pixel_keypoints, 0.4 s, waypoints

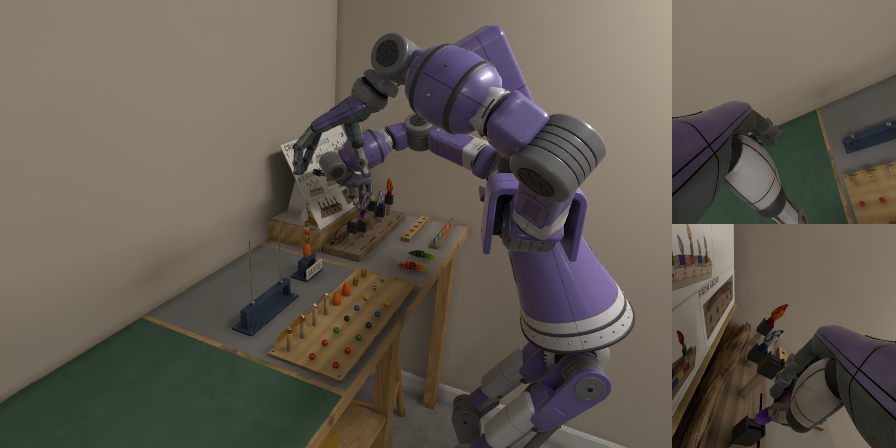R 86 -69 1649, 21 83 51, 64 -51 57, 10, tips 15 32 124, 23 51 124, 7 63 125, -10 43 55. L -4 -100 891, -3 92 38, 98 11 -19, 96, tips 15 12 123, 21 -106 124, 4 -106 125, -13 -107 122. Base. Camera 711, 3 -92 -38

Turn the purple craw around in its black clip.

R515425502523473503525469500t498510497m499489495r499499500 L498317500 B500500500
